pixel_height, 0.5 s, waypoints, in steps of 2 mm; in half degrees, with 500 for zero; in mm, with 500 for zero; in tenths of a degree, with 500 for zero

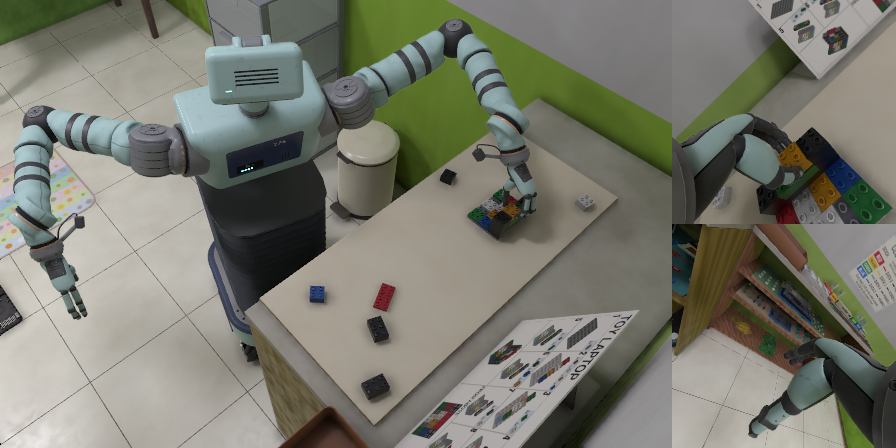R -576 1069 604, 0 100 0, 41 0 -91, 81, tips 13 -10 103, 18 89 104, 3 90 105. L 413 993 793, -8 99 -9, -62 2 79, 26, tips 13 -21 104, 20 -59 105, 5 -59 105. Base. Camera 1892, 0 80 60, 100 0 0

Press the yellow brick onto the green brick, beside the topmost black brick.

R077295412500500500500 L510212441500500500485t502467486i499515496m499516493 B500500500
